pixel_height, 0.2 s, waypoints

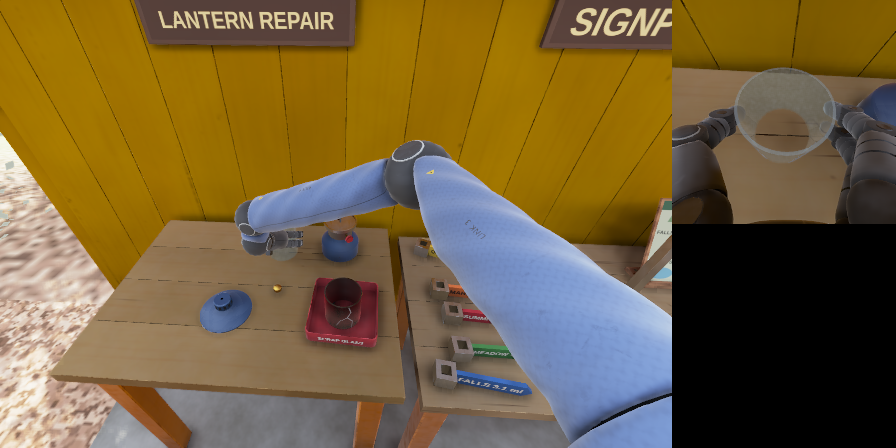R -199 725 818, 7 62 78, 100 0 -8, 102, tips 0 -63 176, 15 61 178, -15 61 178. Camera 800, 0 63 78, 100 0 0

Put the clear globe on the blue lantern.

R280236076500500500495t500504501i500496501m500495501
